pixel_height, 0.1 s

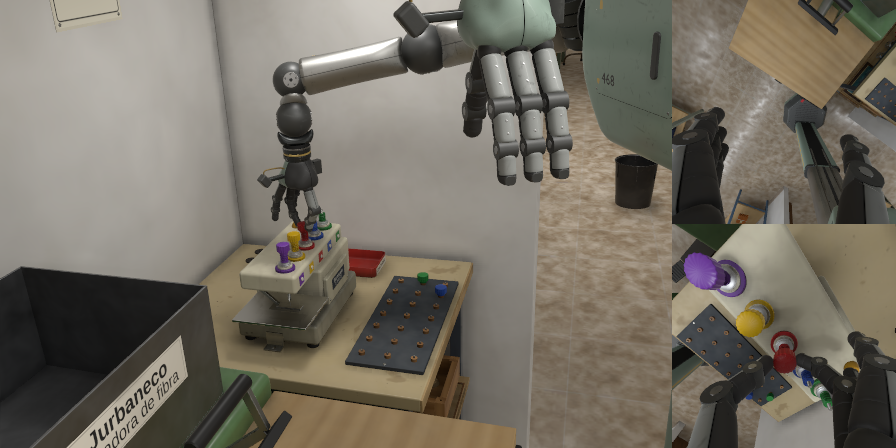R -112 567 1430, -1 100 2, -61 -2 79, 24, tips 0 -21 145, 23 78 145, 0 20 147, -23 78 145. L 139 179 624, 0 100 0, -16 0 99, 126, tips 0 76 145, 23 -74 147, 0 -74 147, -23 -74 147. Base. Camera 803, -3 37 93, 100 7 0

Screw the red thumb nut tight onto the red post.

R302221235500452500501t500498500i500500500m500500499r500500500 L499139624500500500500 B500500500
